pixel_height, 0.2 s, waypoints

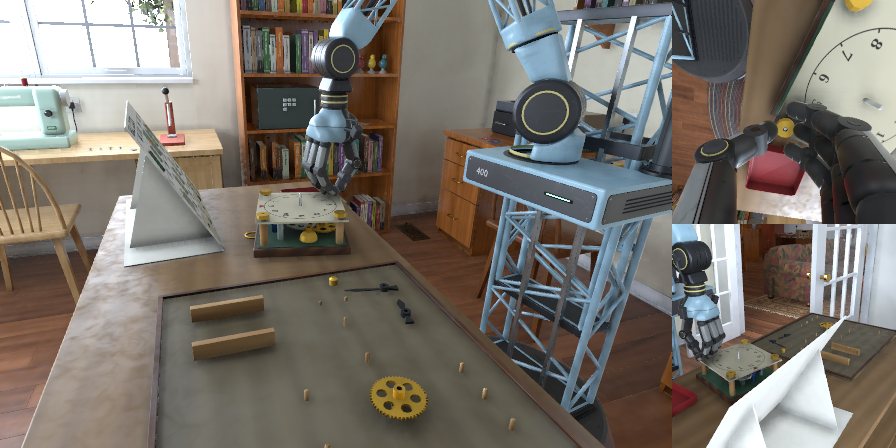R -2 295 975, 0 100 0, -87 0 -49, 19, tips 0 -20 175, 30 11 175, 0 22 179, -30 11 176. Base. Camera 396, 1 38 93, 100 -2 0

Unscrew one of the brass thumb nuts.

R332183100500447500485t500513495i500500500m500487496r500500500 B500500500
